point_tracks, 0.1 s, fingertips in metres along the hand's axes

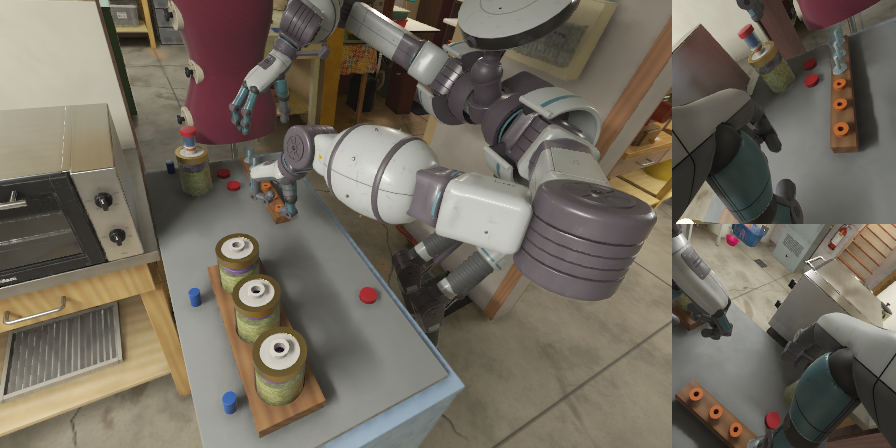R -188 -271 928, -13 75 65, -75 35 -56, 103, tips 21 -4 153, 33 120 155, 9 120 155. L -155 -36 863, -11 76 64, 83 42 -36, 24, tips 24 -27 134, 25 -89 135, 9 -54 93. Camera 673, 11 -76 -64
0: (263.8, 73.5, 0.850)
1: (283.2, 115.9, 0.962)
2: (242.6, 124.7, 0.894)
3 thumb: (0.021, -0.004, 0.153)
4 index: (0.033, 0.120, 0.155)
5 middle: (0.009, 0.120, 0.155)
10: (271.7, 165.7, 0.786)
11: (278.7, 211.8, 0.855)
12: (265.0, 204.5, 0.871)
13 thumb: (0.024, -0.027, 0.134)
14 index: (0.025, -0.089, 0.135)
15 middle: (0.009, -0.054, 0.093)

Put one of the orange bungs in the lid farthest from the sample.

0: (263.0, 71.9, 0.857)
1: (283.4, 114.6, 0.968)
2: (242.3, 122.9, 0.902)
10: (274.1, 163.5, 0.824)
11: (281.0, 207.5, 0.894)
12: (267.2, 201.2, 0.908)
13 thumb: (0.024, -0.028, 0.134)
15 middle: (0.009, -0.055, 0.093)
